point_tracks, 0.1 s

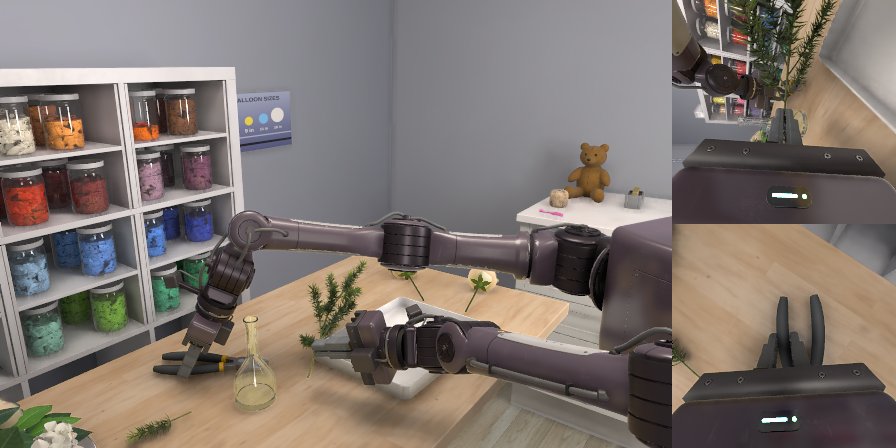R -272 261 972, -44 86 25, 2 -27 96, 18. L -25 208 892, -87 12 48, 28 92 28, 2. Camera 532, -2 -96 -28
0: (211.0, 312.0, 0.942)
1: (183.3, 371.4, 0.954)
2: (189.2, 360.4, 0.990)
10: (385.5, 346.3, 0.834)
11: (321.9, 352.3, 0.895)
12: (318.2, 341.3, 0.889)

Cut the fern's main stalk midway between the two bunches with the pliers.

0: (219.6, 307.4, 0.949)
1: (198.6, 368.5, 0.963)
2: (204.3, 358.1, 0.998)
10: (385.6, 346.4, 0.834)
11: (321.9, 351.9, 0.894)
12: (318.4, 341.8, 0.888)
